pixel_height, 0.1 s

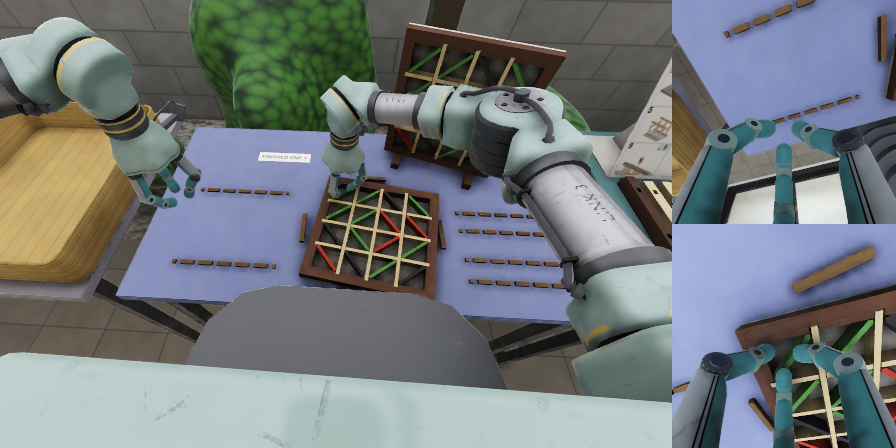R 16 560 472, -1 100 2, 53 2 -84, 23, tips 0 -20 147, 17 10 146, -16 9 146. L -298 423 342, 0 100 0, 99 0 14, 21, tips 0 18 147, 17 -9 147, -16 -9 147. Base. Camera 599, 0 84 54, 100 0 0

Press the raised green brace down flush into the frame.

R341188031500500500507t500496500i506502502m493505503 L176191176500500500499i500500500m500500500 B500500500
